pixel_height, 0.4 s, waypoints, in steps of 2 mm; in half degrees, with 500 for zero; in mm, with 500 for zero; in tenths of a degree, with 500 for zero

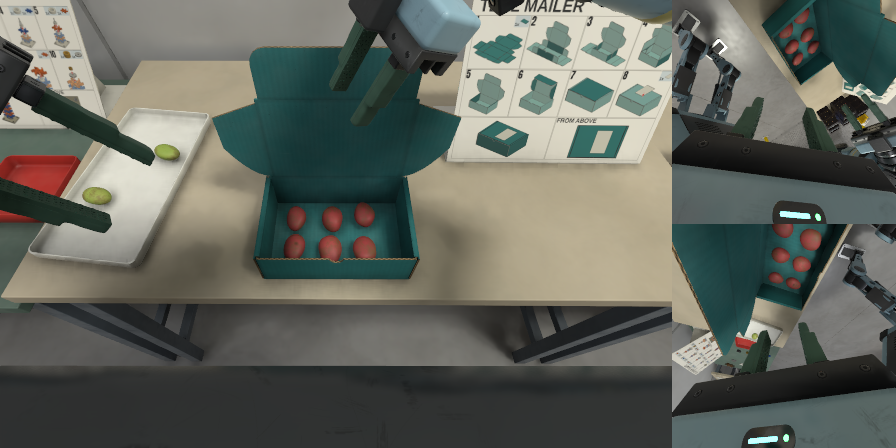R 18 209 294, -42 91 0, 45 21 -87, 40. L -179 198 165, 58 81 11, 58 -50 64, 56. Base. Camera 1298, 0 84 54, 100 0 0

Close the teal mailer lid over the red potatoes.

R317037557478539514500 L140169517468482468500 B500500500
